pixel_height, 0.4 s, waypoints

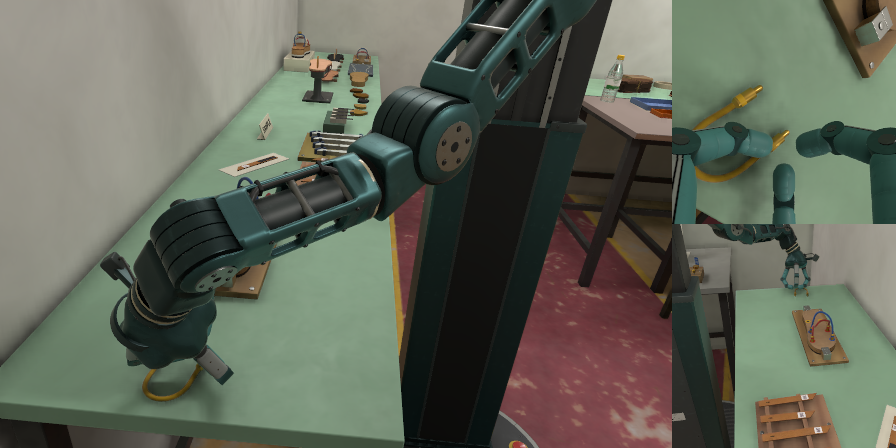R -145 430 467, 11 84 53, 93 -27 23, 23, tips 0 -19 137, 17 10 136, -17 10 136. Base. Camera 458, 3 46 89, 100 -6 0

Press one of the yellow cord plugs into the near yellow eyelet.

R201353017500502500501t500501500i500501500m499500500 B500500500
